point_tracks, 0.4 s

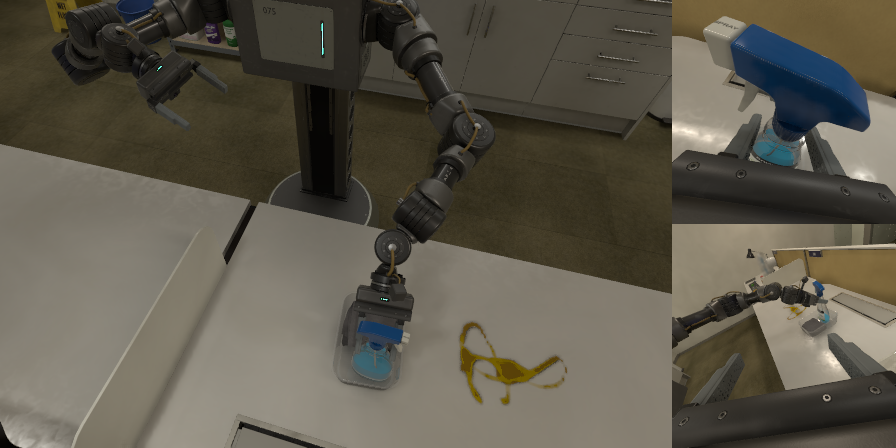R -277 -249 842, 82 57 0, -53 76 -38, 110. L 79 251 798, -17 99 -1, -98 -17 12, 58. Camera 1694, 0 -59 -81
0: (155.3, 71.4, 0.842)
1: (222.2, 84.5, 0.867)
2: (181.6, 124.7, 0.817)
10: (384.9, 289.8, 0.799)
11: (355.3, 345.5, 0.803)
12: (394.2, 353.6, 0.794)

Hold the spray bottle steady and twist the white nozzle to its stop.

0: (155.5, 71.1, 0.842)
1: (222.3, 84.2, 0.867)
2: (181.8, 124.4, 0.817)
10: (384.0, 292.2, 0.800)
11: (364.7, 350.2, 0.800)
12: (383.7, 354.0, 0.796)
